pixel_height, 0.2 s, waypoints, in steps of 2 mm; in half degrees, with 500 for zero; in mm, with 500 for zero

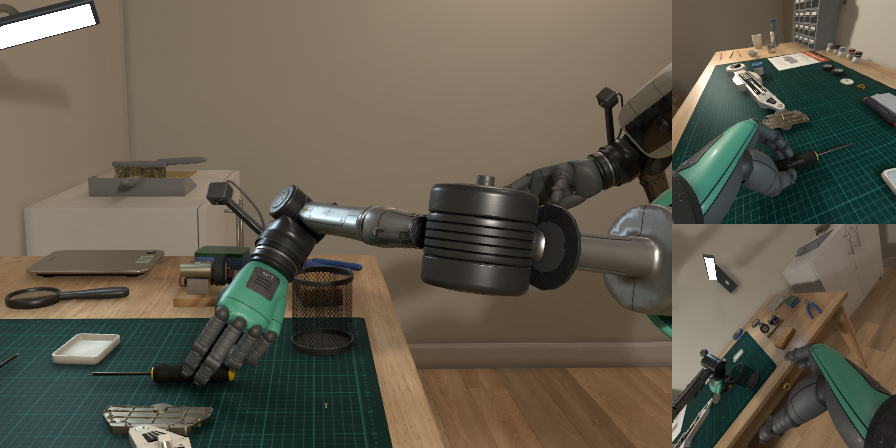R 277 168 1083, -65 32 -69, -65 23 72, 96, tips 15 -12 123, 21 106 124, 4 106 125, -13 107 122, -28 104 102. L -156 316 807, -53 85 -2, -3 1 100, 16, tips 15 -30 125, 23 -59 125, 7 -62 126, -10 -40 62, -21 -40 56. Camera 1080, 0 18 98, 100 0 0

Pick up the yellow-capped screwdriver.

R521202456 L198365382500500500485t501490497i499504499m500505498r500500496l500499497
